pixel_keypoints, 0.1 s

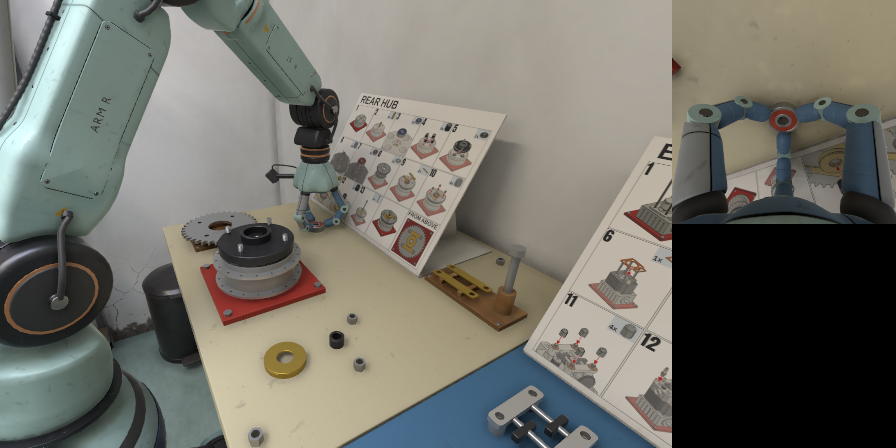R -44 5 788, -1 91 42, 49 -36 79, 31, tips 0 -25 132, 20 11 132, -21 12 132. Base. Camera 345, 1 -91 -42

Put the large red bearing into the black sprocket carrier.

R479419496475502504483494489t500503499i495498498m505497498
